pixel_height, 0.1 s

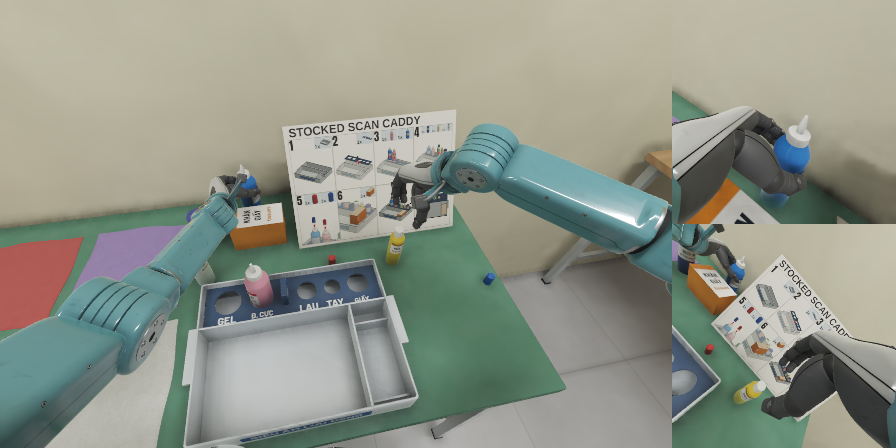R 142 444 425, 0 100 0, -34 0 94, 54, tips 15 12 125, 22 82 125, 4 82 126. L -238 550 613, 44 55 71, 85 0 -53, 51, tips 15 -12 124, 21 -77 125, 4 -78 125. Base. Head 0 49. Camera 647, 0 75 66, 100 0 0

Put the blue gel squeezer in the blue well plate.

R407209203500500500501t500500500i500500500m500500500 L245186097500500500483t500498500i501501500m500502500 E499500
